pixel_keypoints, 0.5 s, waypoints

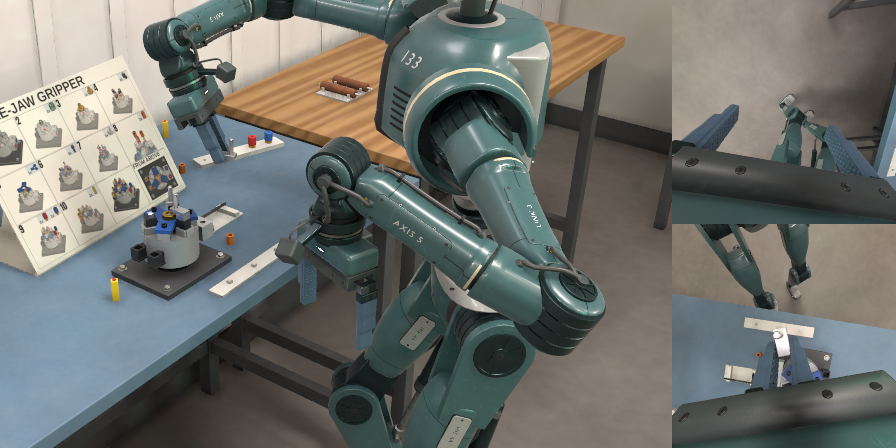R -196 -121 1661, 37 85 37, -22 47 -86, 15. L -1 117 1246, -2 87 49, -58 -41 70, 110. Base. Camera 945, 3 -87 -48

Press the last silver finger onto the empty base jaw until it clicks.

R352300500385389498379399502 L496515500467602500526674500 B606518498
